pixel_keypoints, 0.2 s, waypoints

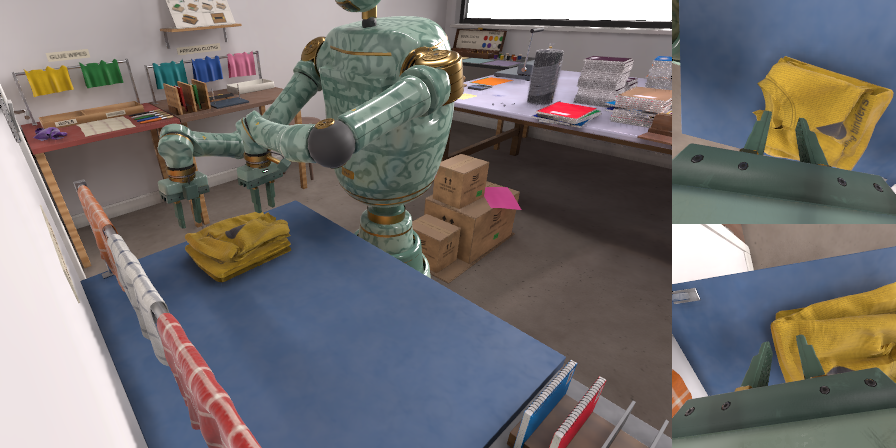R -386 -9 1058, -2 88 47, 72 -32 62, 34. L -194 -51 1089, 3 86 50, -70 38 -61, 34. Base. Camera 1376, -4 -87 -50

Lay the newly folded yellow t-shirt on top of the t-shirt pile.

R346424499344492499364483499 L418410470416479471432468473
